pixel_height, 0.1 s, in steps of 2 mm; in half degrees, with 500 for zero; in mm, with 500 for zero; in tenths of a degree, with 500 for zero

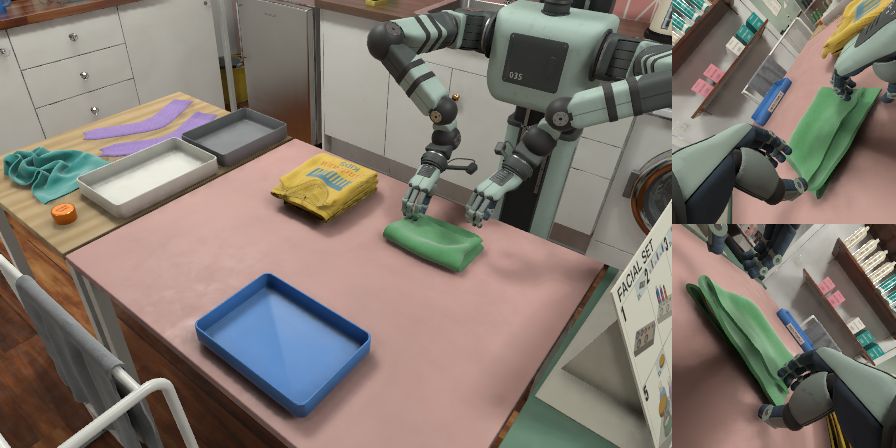R 200 713 1013, -18 94 -28, -51 -33 -79, 40, tips 13 13 104, 17 66 105, 3 67 105, -11 65 102. L 314 654 914, -15 98 -9, 82 18 54, 33, tips 12 -17 104, 18 -62 105, 3 -62 105, -11 -63 102. Base. Camera 1534, 0 59 81, 100 0 0

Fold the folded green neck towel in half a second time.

R417213410500500500484t501512499i500493499m500496499r500496500 L478216440500500500501t500500500i500500500m500500500r500500500
